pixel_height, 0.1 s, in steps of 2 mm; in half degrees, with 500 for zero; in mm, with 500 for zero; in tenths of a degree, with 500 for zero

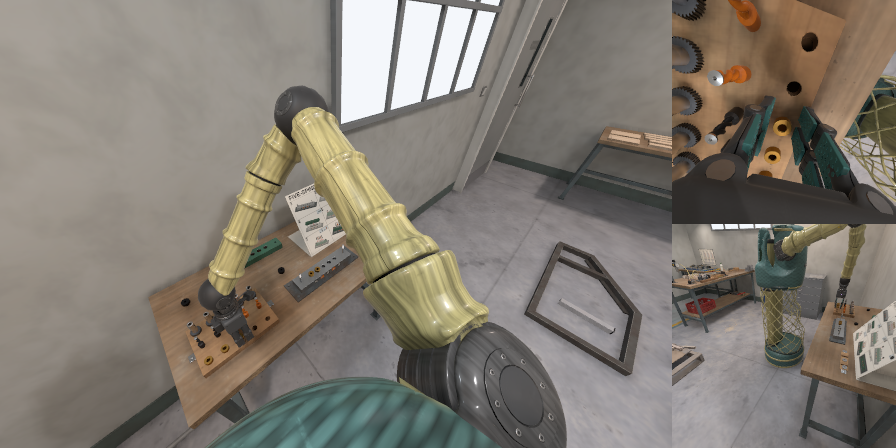R -308 742 329, 0 100 0, 68 0 -74, 35. Base. Camera 1607, 0 64 77, 100 0 0

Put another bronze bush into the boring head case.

R241332432500500500465 B500500500
